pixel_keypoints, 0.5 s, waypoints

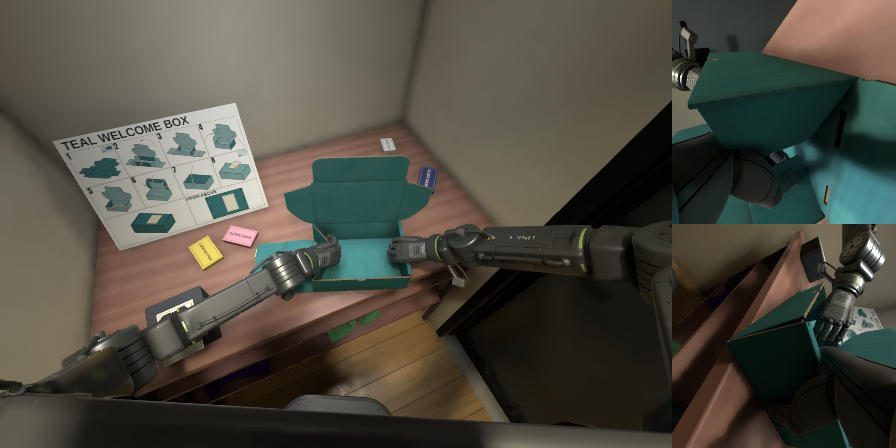R 172 86 754, -4 14 99, -100 4 -4, 5, tips 13 32 104, 17 49 104, 3 50 104, -10 49 102, -22 52 91. L -28 65 760, -9 -30 95, -99 -4 -11, 0, tips 16 -38 101, 18 -50 105, 3 -44 103, -10 -40 100, -23 -45 92. Base. Head 3 54. Camera 1506, 0 -58 -81

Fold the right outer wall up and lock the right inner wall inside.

R575552518565551515559550516t501510497i500497499m500499500r500497499l499500500 L490567514484535510491536510t503469477i498524488m501506496r500500500l500500500 B500500500
